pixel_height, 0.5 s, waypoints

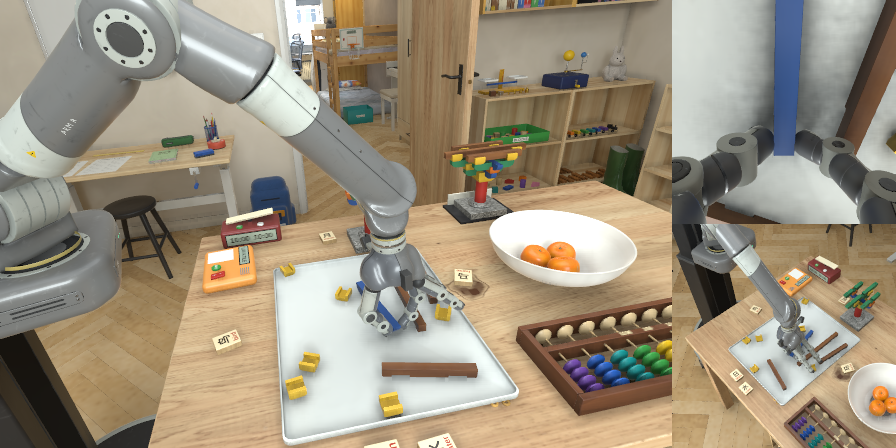R 78 521 594, 6 100 2, 93 -6 36, 13, tips 0 -19 176, 30 125 157, 0 17 179, -30 124 157. Base. Camera 552, -3 45 89, 100 7 0

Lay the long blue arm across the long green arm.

R394316043500499501487t500517492i500488509m500474487r500488509 B500500501
